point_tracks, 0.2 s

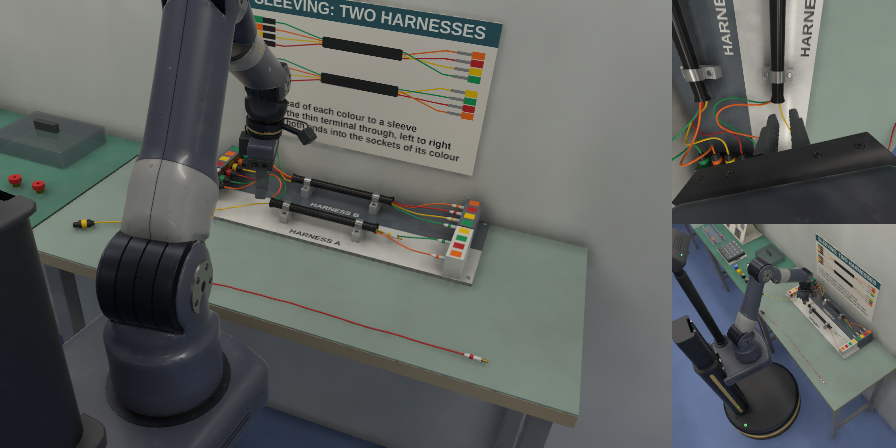R -145 -68 1216, -11 82 55, -4 55 -83, 18. Base. Camera 691, 6 -83 -55
0: (263.7, 132.3, 1.149)
1: (262.0, 183.2, 1.231)
2: (259.4, 193.0, 1.200)
base: (0.000, 0.000, 0.000)

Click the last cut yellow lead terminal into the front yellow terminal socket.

0: (276.6, 125.6, 1.126)
1: (274.1, 179.0, 1.205)
2: (271.7, 186.7, 1.180)
